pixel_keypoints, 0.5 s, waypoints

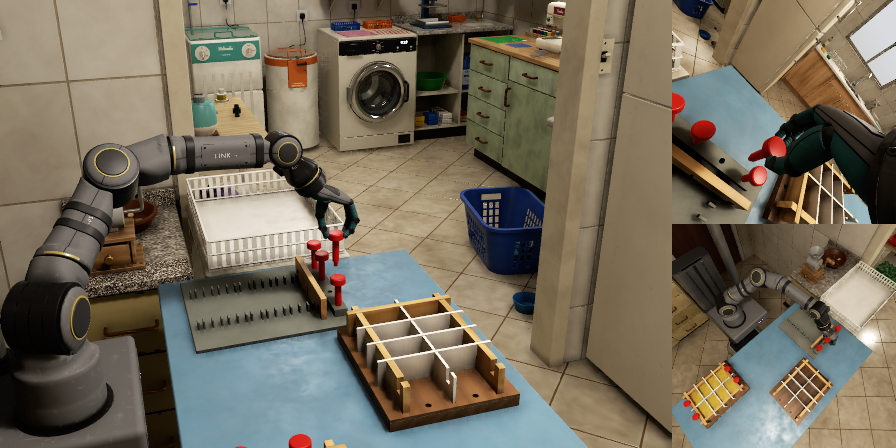R 0 16 1453, 2 92 39, 96 -13 26, 25, tips 13 19 104, 20 58 105, 5 56 105. Base. Camera 752, -2 -92 -39

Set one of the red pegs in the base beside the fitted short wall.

R531456425524547429539543426t501513497i499493498m500493498 B500500500
